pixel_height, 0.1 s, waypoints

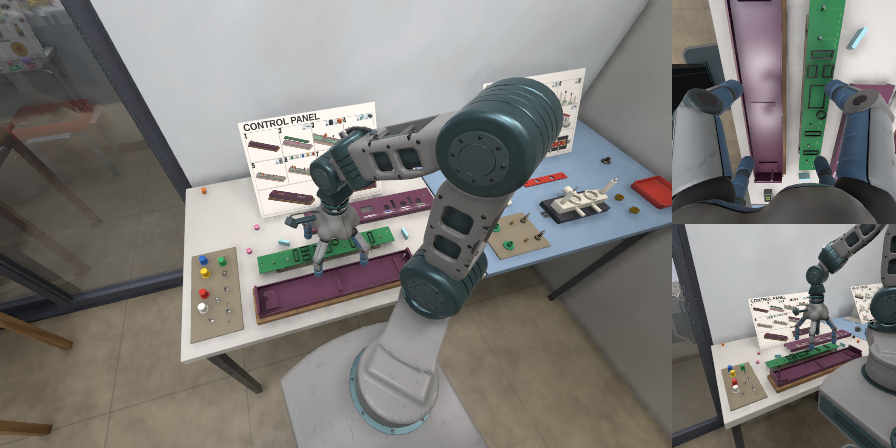R -2 628 409, 0 100 0, 49 0 87, 142, tips 0 -80 158, 80 0 158, 0 80 158, -80 0 158. Base. Head -23 52. Camera 759, 0 79 61, 100 0 0

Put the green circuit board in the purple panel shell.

R333245124500500501491t500508500i493500500m500493500r507500500 B500500500 E501500
